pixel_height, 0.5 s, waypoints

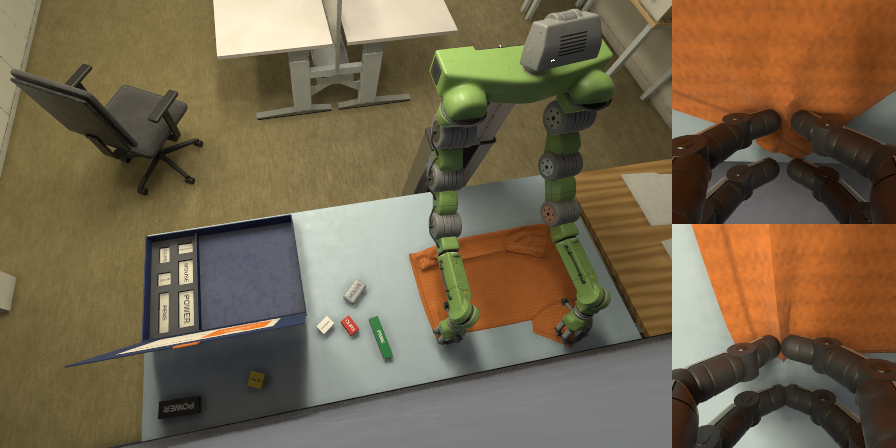R 454 1440 196, 3 99 -17, 98 0 18, 0, tips 18 -9 144, 18 6 143, -18 6 143, -18 -5 142. L 924 1436 197, 8 91 -41, 98 0 18, 6, tips 19 12 146, 18 -10 146, -18 -10 145, -18 10 145. Base. Camera 1459, 2 91 42, 100 -2 0

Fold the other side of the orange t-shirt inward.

R445336018t500524486i500468478m500469479r500530479 L566336022500500500494t500472486i500537478m500537477r500463477 B500500500
